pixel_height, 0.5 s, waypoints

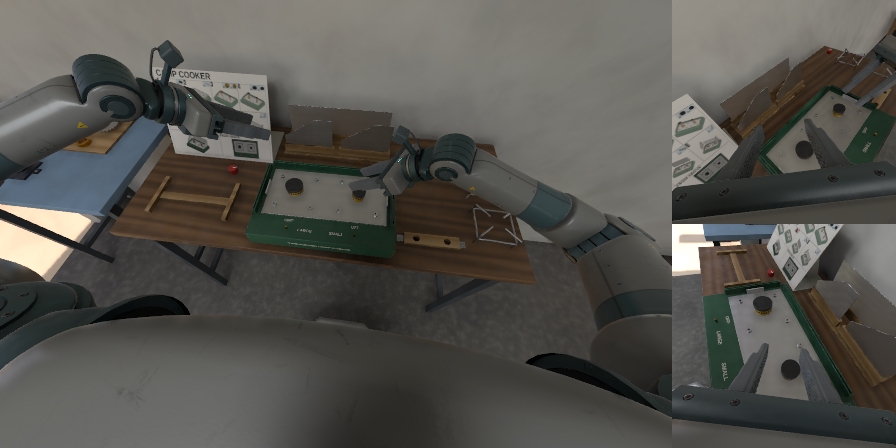R 67 494 429, -59 70 41, 57 -1 82, 52. L -197 367 485, 57 64 52, 67 0 -74, 69. Base. Head 8 60. Camera 691, 0 87 50, 100 0 0

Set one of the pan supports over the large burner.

R433196174495517493487 L255125324 B500500500
